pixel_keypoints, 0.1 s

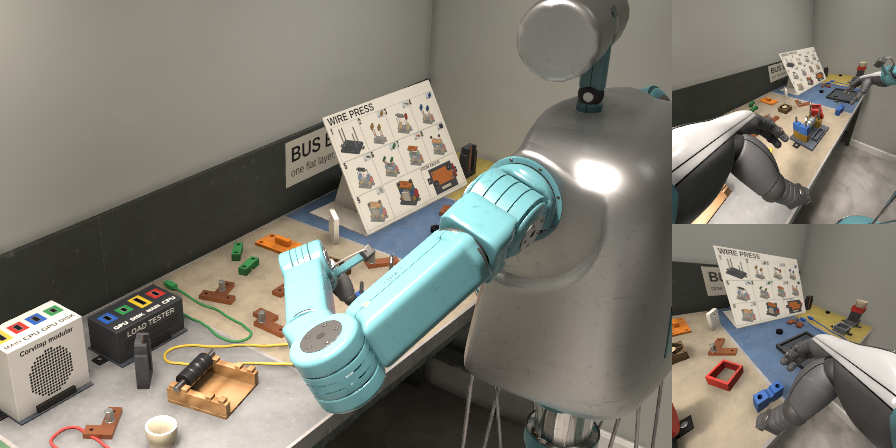R 293 60 1926, -55 70 45, 18 -43 89, 76, tips 15 1 124, 24 92 125, 7 93 126. L 31 137 1556, 52 65 56, 37 42 -83, 72, tips 15 -3 124, 24 -90 125, 7 -90 125. Base. Camera 1002, 1 -90 -44

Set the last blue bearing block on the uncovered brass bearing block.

R672488497633560504642532500t500500500i500501500m500500500 L480553500529640499507598502t500500500i500500500m500500500 B500500500
